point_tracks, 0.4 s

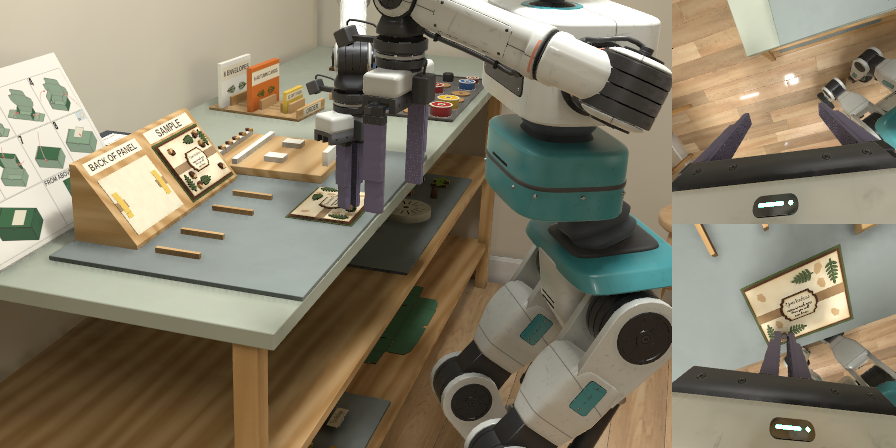R 23 -43 1740, -2 93 36, 75 -22 62, 12. L 79 -48 1299, -2 93 35, 44 -31 84, 126. Base. Camera 626, 2 -93 -36
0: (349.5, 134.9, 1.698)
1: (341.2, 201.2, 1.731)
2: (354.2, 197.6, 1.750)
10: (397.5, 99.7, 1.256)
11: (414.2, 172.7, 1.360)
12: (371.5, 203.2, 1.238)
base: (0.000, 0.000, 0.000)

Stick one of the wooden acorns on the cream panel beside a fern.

0: (349.5, 140.9, 1.703)
1: (341.9, 206.7, 1.736)
2: (353.5, 203.4, 1.754)
10: (397.3, 99.8, 1.257)
11: (414.1, 172.8, 1.361)
12: (371.4, 203.3, 1.238)
